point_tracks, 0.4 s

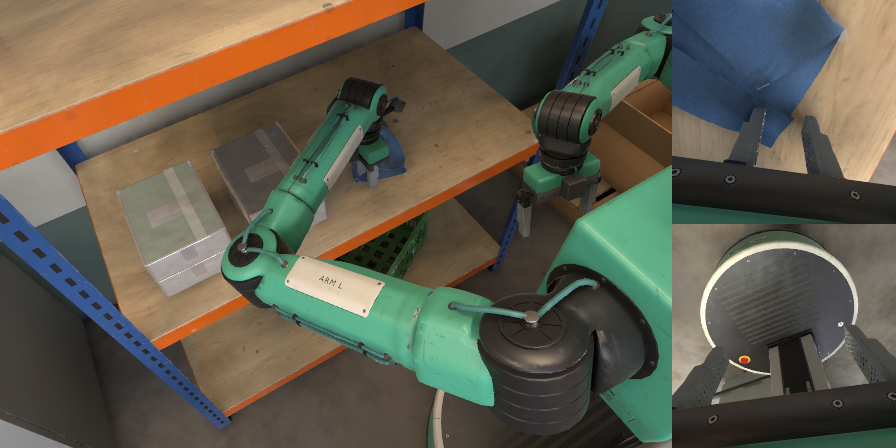R 394 -11 864, 21 73 65, 94 -33 7, 110. L 68 -106 1053, 9 60 80, 49 67 -56, 35. Camera 1412, -7 -58 -81
0: (560.7, 162.8, 0.786)
1: (520.8, 228.7, 0.860)
2: (586.7, 205.1, 0.869)
10: (363.6, 134.0, 0.957)
11: (372.7, 182.6, 1.037)
12: (359.5, 167.0, 1.068)

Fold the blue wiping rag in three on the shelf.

0: (560.8, 162.7, 0.786)
1: (520.8, 228.7, 0.860)
2: (586.7, 205.1, 0.869)
10: (362.7, 133.4, 0.960)
11: (370.0, 179.7, 1.045)
12: (360.6, 168.6, 1.067)
